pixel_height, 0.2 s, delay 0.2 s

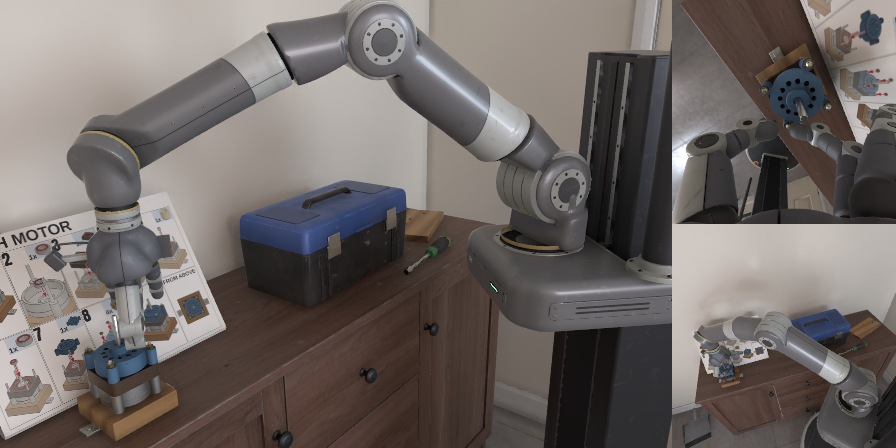R -313 420 773, 0 100 0, -28 0 96, 12, tips 0 -19 158, 30 122 160, 0 17 160, -30 125 157. Base. Camera 555, -1 31 95, 100 3 0

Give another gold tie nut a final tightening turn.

R144332134500465500500t500500500i500504496m500500500r500500501 B500500500
